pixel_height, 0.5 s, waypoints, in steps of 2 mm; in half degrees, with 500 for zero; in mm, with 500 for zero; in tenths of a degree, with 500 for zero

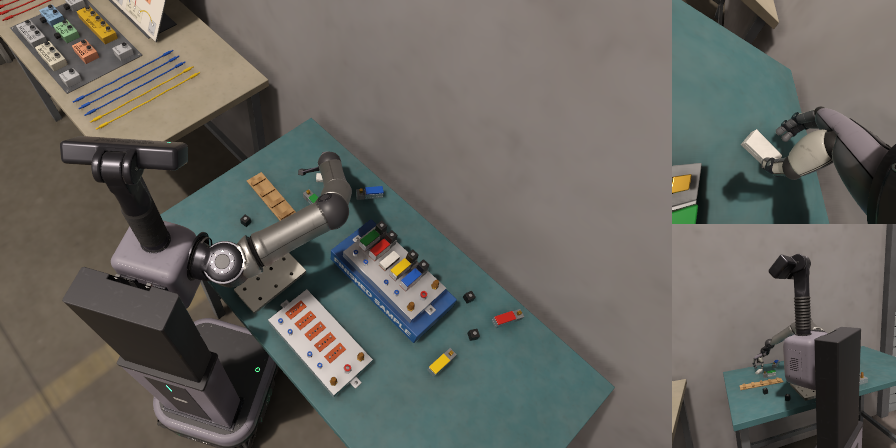R 16 1430 1052, 0 100 0, 4 0 100, 36, tips 13 15 105, 20 64 106, 5 64 106, -8 34 55. Base. Camera 2323, 3 86 51, 100 -4 0

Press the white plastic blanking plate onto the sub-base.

R325176433499499500501t500500501i501500500m500500500r500500500 B500500500
